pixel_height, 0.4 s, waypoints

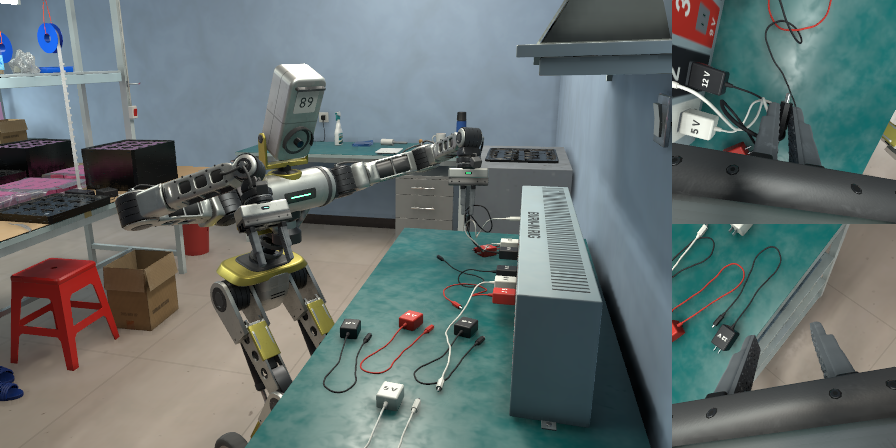R -139 400 1176, 28 84 -46, -85 0 -52, 54. L 367 422 1619, -5 97 -25, -98 1 21, 11. Base. Camera 605, -1 27 96, 100 3 0

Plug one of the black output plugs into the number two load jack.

R275257205 L475203195500419501489 B500500500
